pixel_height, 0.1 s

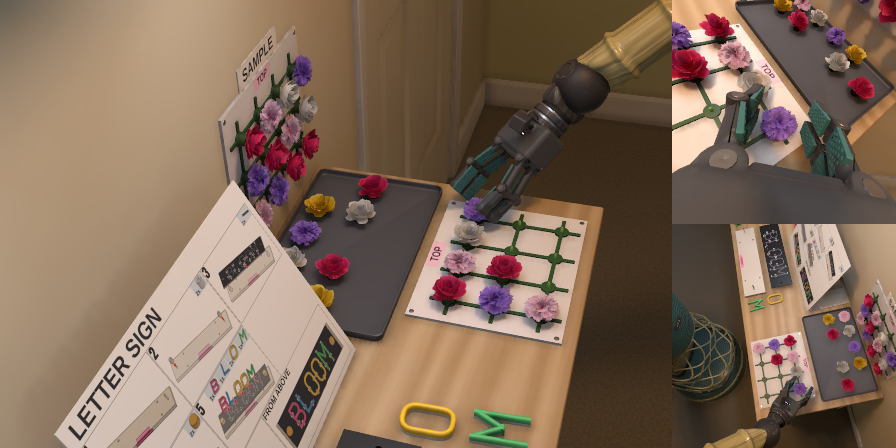R 175 913 1210, -69 62 -36, -45 1 89, 60. Base. Camera 963, -3 62 78, 100 5 0

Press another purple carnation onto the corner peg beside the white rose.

R477196051500500500500 B500500500
